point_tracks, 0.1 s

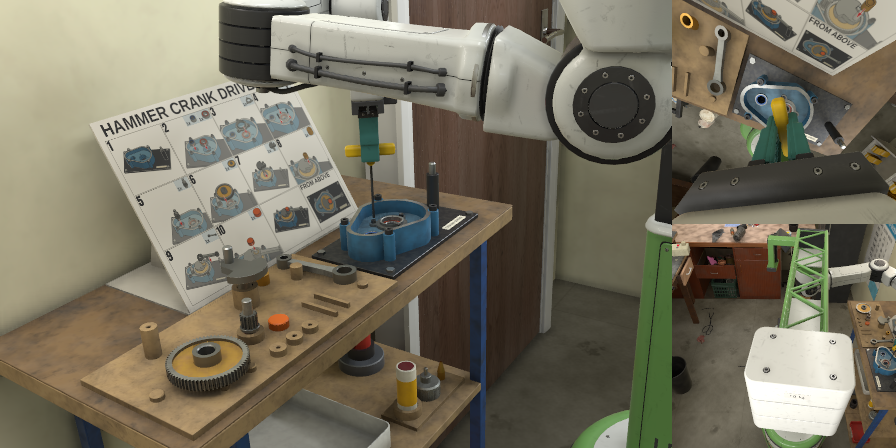R 54 -115 1196, 7 92 38, 2 -39 92, 15. Base. Camera 1376, -7 -92 -38
0: (364.8, 75.9, 1.150)
1: (369.2, 154.2, 1.180)
2: (368.7, 147.7, 1.212)
base: (0.000, 0.000, 0.000)

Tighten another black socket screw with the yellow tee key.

0: (364.7, 76.1, 1.150)
1: (372.0, 152.5, 1.188)
2: (365.8, 149.6, 1.205)
